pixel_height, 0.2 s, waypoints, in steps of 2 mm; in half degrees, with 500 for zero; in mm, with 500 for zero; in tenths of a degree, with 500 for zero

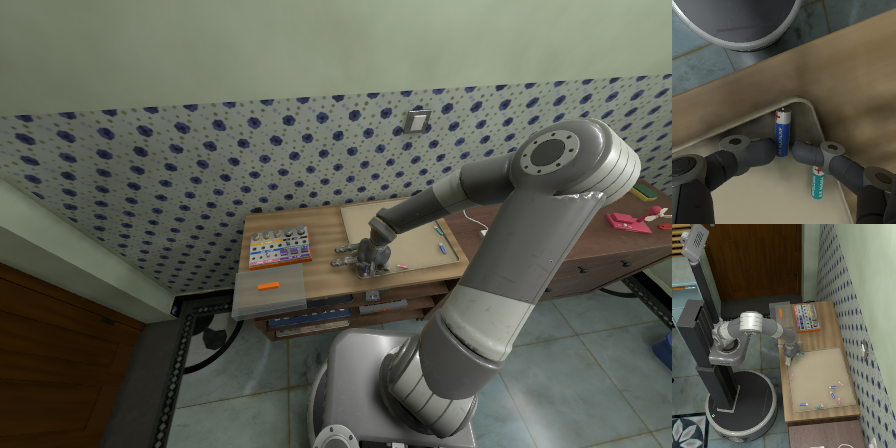R 117 787 414, -10 99 3, -96 -11 25, 14, tips 0 -20 158, 30 125 157, 0 18 160, -30 125 157. Base. Camera 1651, 0 78 63, 100 0 0

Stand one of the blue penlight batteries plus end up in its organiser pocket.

R365266432500500500486t500507500i500500500m500492500r500499500 B500500500
